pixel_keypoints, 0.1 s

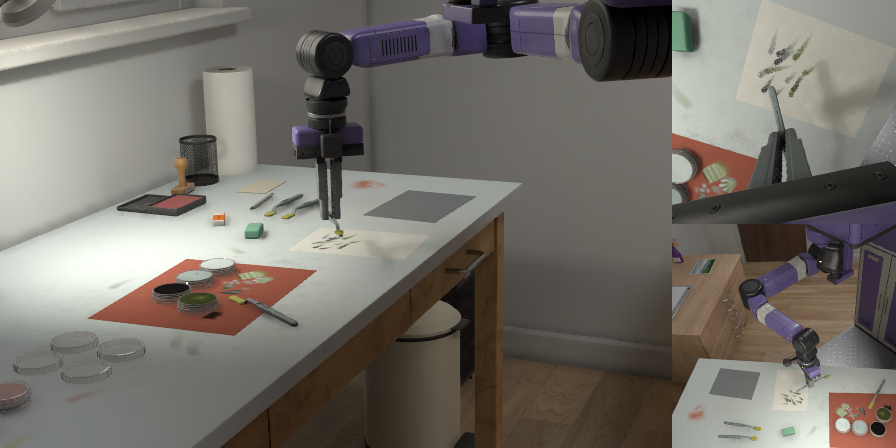R -10 -21 1866, 3 96 27, 98 -8 16, 8. Camera 1342, -3 -96 -27

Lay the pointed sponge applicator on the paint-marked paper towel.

R503371521499476521510474521
